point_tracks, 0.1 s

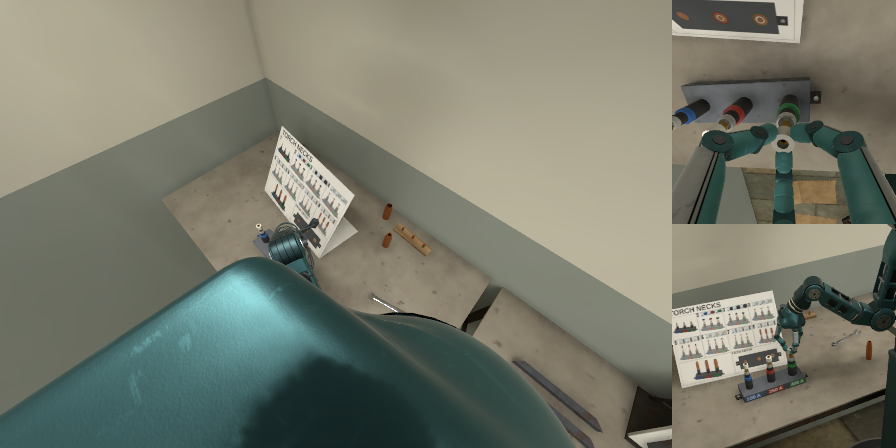R -141 103 729, -10 47 87, 19 87 -45, 18, tips 0 -16 152, 14 8 151, -16 9 152. Base. Camera 817, 0 -53 -85
0: (287.0, 240.3, 0.624)
1: (289.2, 250.5, 0.737)
2: (290.5, 261.7, 0.720)
3: (0.000, -0.016, 0.152)
4: (0.014, 0.008, 0.151)
5: (-0.016, 0.009, 0.152)
base: (0.000, 0.000, 0.000)

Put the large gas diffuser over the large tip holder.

0: (287.5, 241.6, 0.630)
1: (289.8, 253.5, 0.740)
2: (290.6, 260.4, 0.730)
3: (0.000, -0.014, 0.151)
4: (0.011, 0.006, 0.150)
5: (-0.012, 0.007, 0.151)
